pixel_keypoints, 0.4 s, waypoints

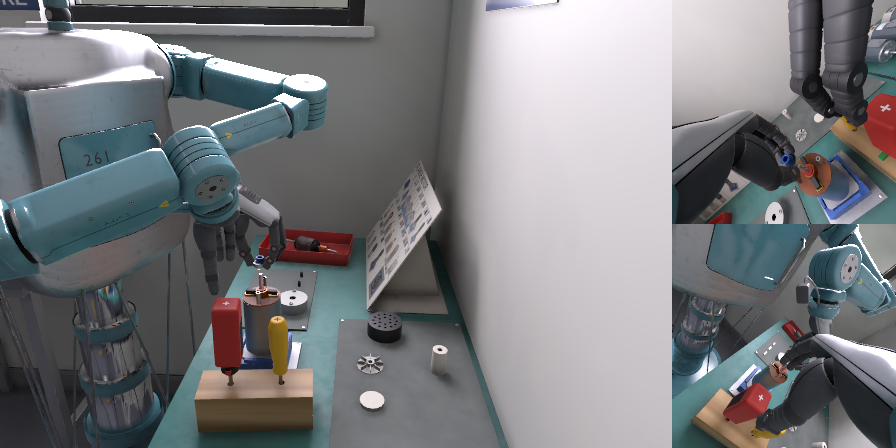R -175 67 720, -1 91 42, -4 -42 90, 78, tips 15 0 124, 24 93 125, 7 94 125. L -138 64 863, -2 93 38, -100 -4 4, 15, tips 15 -30 124, 24 -61 125, 6 -59 126. Base. Camera 619, 1 -93 -38

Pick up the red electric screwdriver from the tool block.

R378464506380599511390549504t500504500i500497500m500497500 L420463504418555503429556504t500493499i499504499m500503499 B500500500
